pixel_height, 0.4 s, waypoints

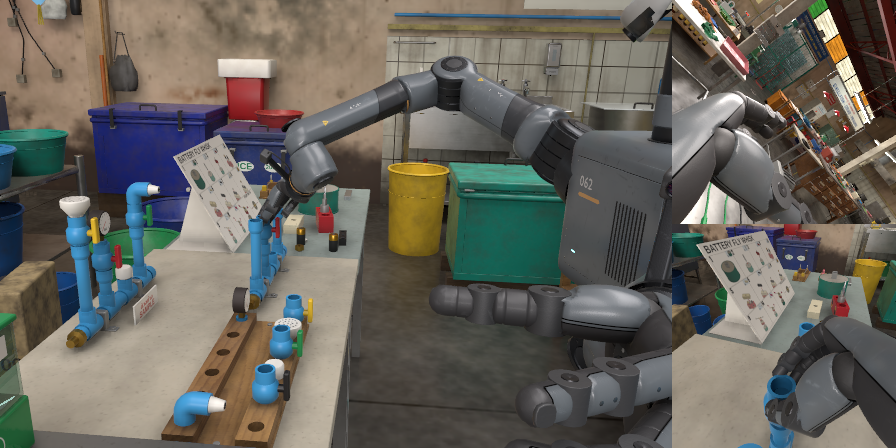R -149 353 1210, -57 81 12, 10 -8 99, 22, tips 17 28 123, 25 66 125, 6 67 124, -14 43 56. L 75 135 244, -99 -7 -10, -10 -1 99, 96, tips 17 13 122, 29 -106 123, 6 -107 125, -18 -107 121. Base. Camera 479, 1 29 96, 100 -2 0

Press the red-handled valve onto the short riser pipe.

R264218125501500503485t504526491i499482494m500490497r500500500 L487354344i500500500m500500500 B500500500
